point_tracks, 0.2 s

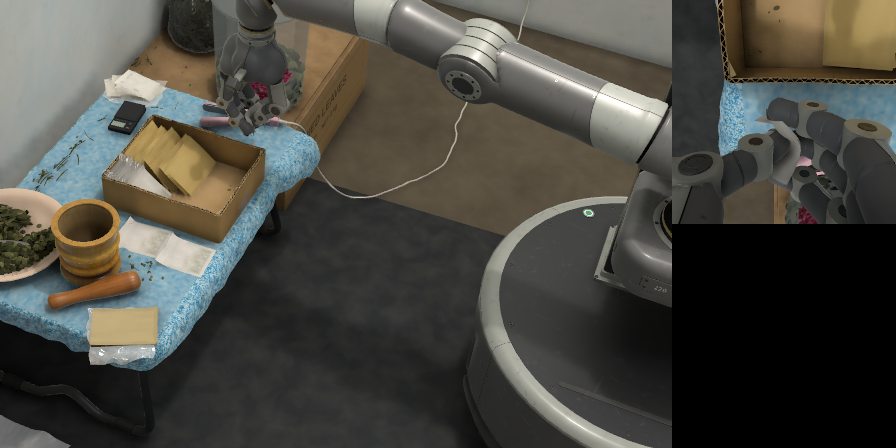R -148 -192 2001, -8 70 71, -91 -34 23, 0, tips 0 -7 172, 30 -4 172, 0 14 179, -30 -4 172. Camera 1372, 7 -71 -71
0: (253.9, 61.6, 1.915)
1: (256.9, 117.3, 1.998)
2: (246.9, 113.7, 2.003)
3: (0.000, -0.007, 0.172)
4: (0.030, -0.004, 0.172)
5: (0.000, 0.014, 0.179)
6: (-0.030, -0.004, 0.172)

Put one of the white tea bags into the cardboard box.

0: (254.3, 47.9, 1.896)
1: (257.5, 104.7, 1.978)
2: (247.4, 101.2, 1.983)
3: (0.000, 0.011, 0.162)
4: (0.030, -0.006, 0.171)
5: (0.000, -0.007, 0.170)
6: (-0.030, -0.005, 0.172)
